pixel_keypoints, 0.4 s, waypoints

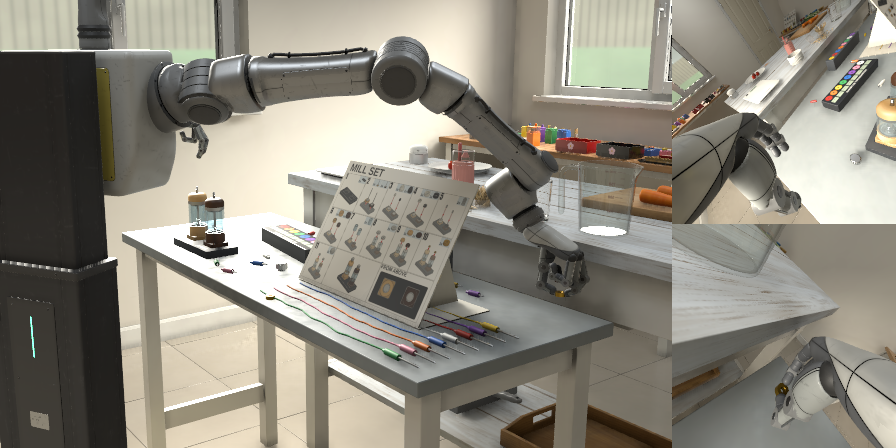R 444 139 1614, -1 98 20, 84 11 -53, 5, tips 17 36 122, 18 68 123, 7 47 75, -11 44 67. L -439 -205 2369, 0 98 19, -99 3 -15, 61, tips 12 -12 134, 25 -89 135, 7 -89 135, -11 -44 71. Base. Camera 529, 0 -98 -22

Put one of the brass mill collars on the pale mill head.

R686446544679530541688532544t500501500i500497499m500500500r500500499 L348332500336394500364393500t500500500m500500500r500500500 B500500500
